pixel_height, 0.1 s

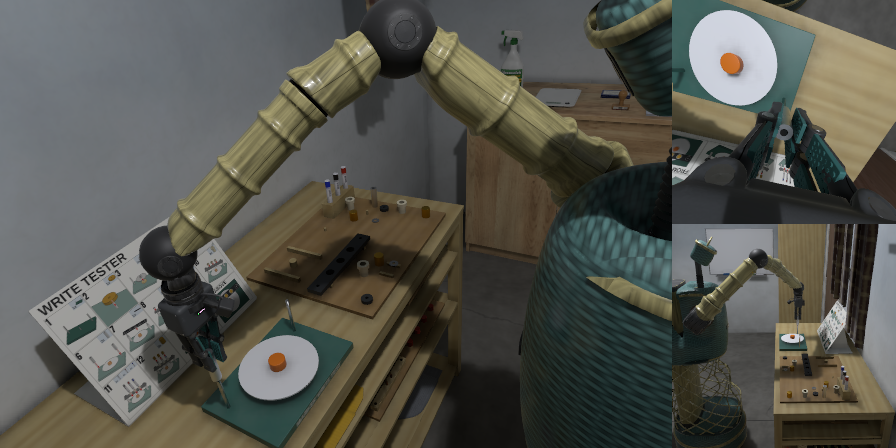R -320 624 603, 0 100 0, -52 -1 -85, 15. Base. Camera 794, -7 53 85, 99 13 0

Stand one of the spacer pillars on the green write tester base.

R208356165500500500485 B500500500
